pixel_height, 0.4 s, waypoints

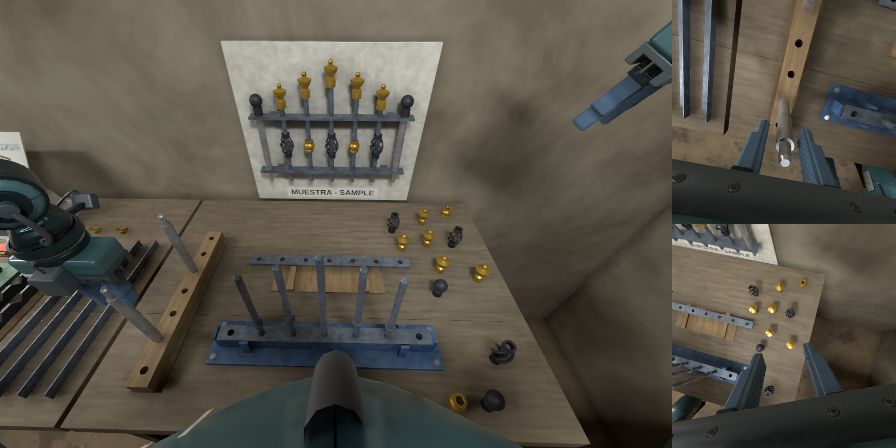R 376 144 379, -18 91 38, 91 0 42, 44. L -355 375 226, 0 100 1, 100 0 -2, 33. Base. Head 0 43. Camera 563, 0 69 73, 100 0 0

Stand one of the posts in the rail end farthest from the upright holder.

R597115419 L115296189499500500467
